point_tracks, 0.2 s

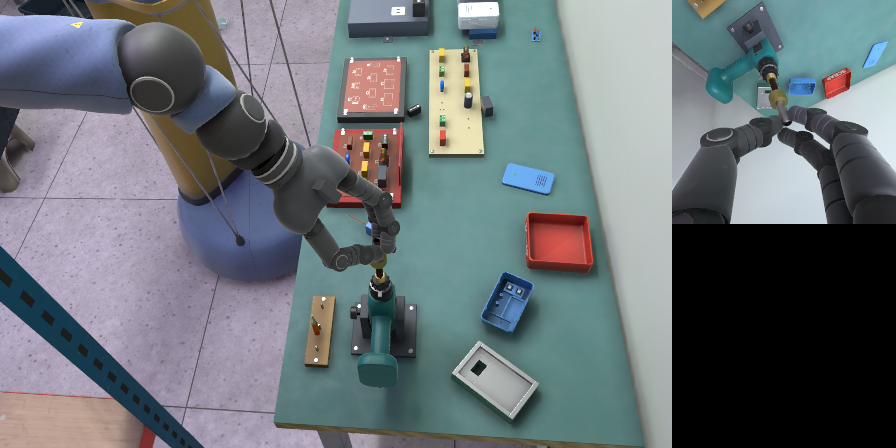R 55 26 794, 65 51 56, 50 -84 19, 0, tips 0 -12 176, 15 14 178, -15 3 175. Base. Camera 1712, -10 -59 -80
0: (316.6, 194.2, 0.726)
1: (372.1, 248.6, 0.792)
2: (379.3, 236.1, 0.796)
3: (0.000, -0.012, 0.176)
4: (0.015, 0.014, 0.178)
5: (-0.015, 0.003, 0.175)
base: (0.000, 0.000, 0.000)

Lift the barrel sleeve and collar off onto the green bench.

0: (314.1, 181.8, 0.707)
1: (371.1, 238.7, 0.772)
2: (378.5, 225.8, 0.776)
3: (0.000, -0.004, 0.171)
4: (0.015, 0.004, 0.174)
5: (-0.015, 0.002, 0.174)
